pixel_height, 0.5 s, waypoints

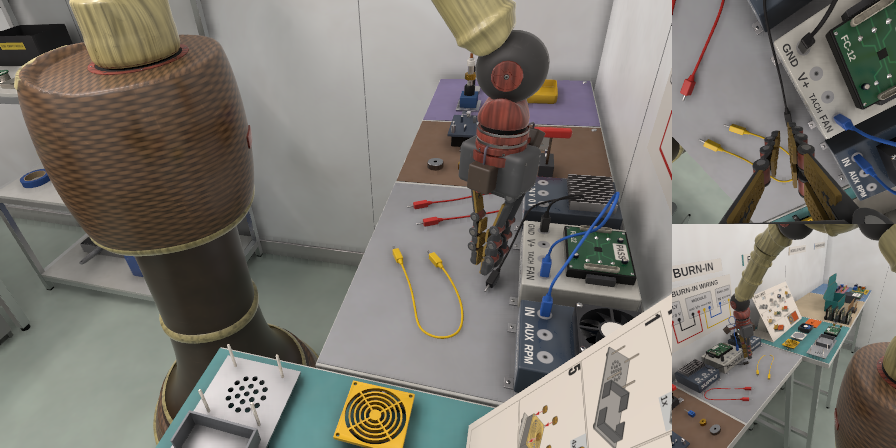R 176 479 557, -5 100 -5, 69 -1 -73, 12. Base. Camera 541, -6 58 81, 99 10 0

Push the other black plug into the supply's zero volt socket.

R486252064501502500517 B500500500
